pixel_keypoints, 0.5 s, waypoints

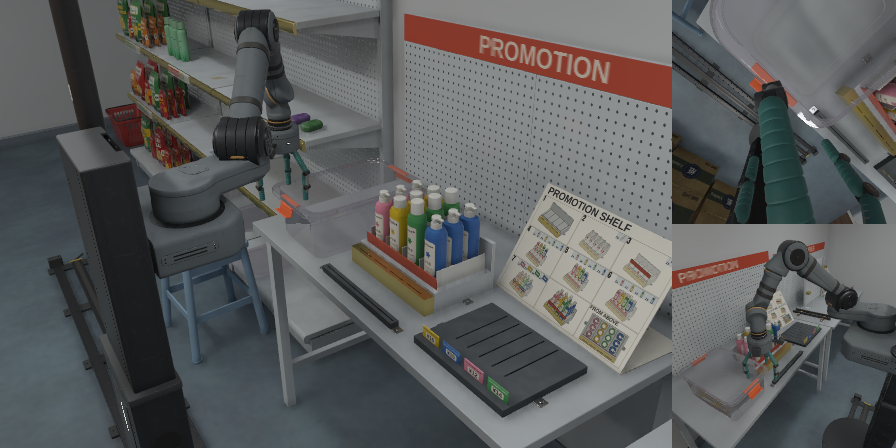R -142 -85 1847, 4 88 46, 89 -24 38, 124. Base. Camera 944, -5 -89 -45

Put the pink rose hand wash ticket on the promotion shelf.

R429396521410463518455446521 B500500500
